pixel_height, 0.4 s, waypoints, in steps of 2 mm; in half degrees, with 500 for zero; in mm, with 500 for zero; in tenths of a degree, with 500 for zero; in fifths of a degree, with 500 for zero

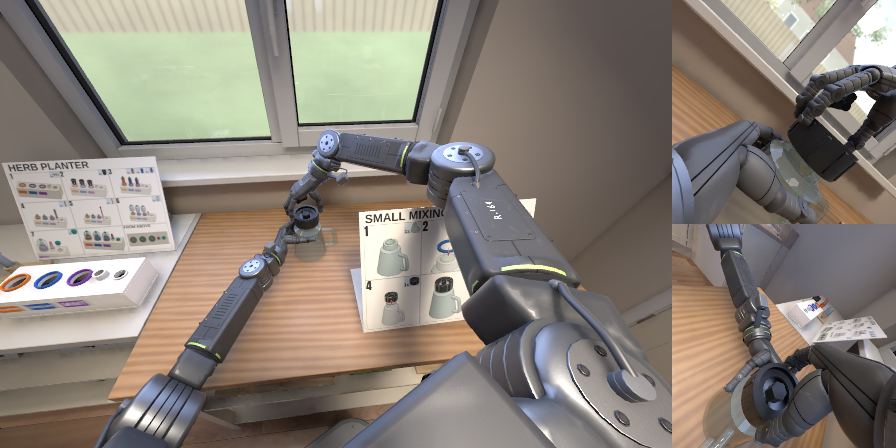R -86 415 498, 2 100 0, -95 2 -31, 72, tips 13 -3 104, 20 82 105, 5 81 105, -8 36 47, -18 35 43. L -91 480 496, 88 7 47, 47 0 -88, 80, tips 14 9 103, 19 -82 105, 3 -84 106, -10 -86 103, -23 -88 85. Base. Head -29 43. Camera 1375, 0 68 73, 100 0 0

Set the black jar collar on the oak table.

R305211481501608501508t500492499i500508499m500509500r500499505l500499504 L305228447500500500485t498469501i499527500m501518500r500508501 B500500500 E501500
